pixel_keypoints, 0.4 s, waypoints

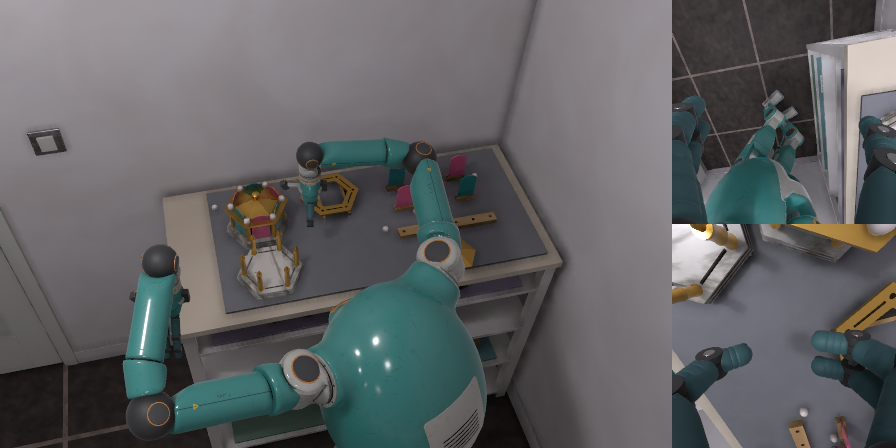R -73 -31 2070, -2 63 77, -1 -77 63, 46, tips 0 -34 134, 12 28 130, -12 29 130. L -358 230 1634, -2 65 76, -1 -76 65, 126, tips 0 75 145, 12 -74 147, -12 -74 147. Base. Camera 1682, 1 -65 -76

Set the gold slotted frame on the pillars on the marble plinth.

R481435521483489521481467518t500501496i500500500m500499500 L334604500 B500500500
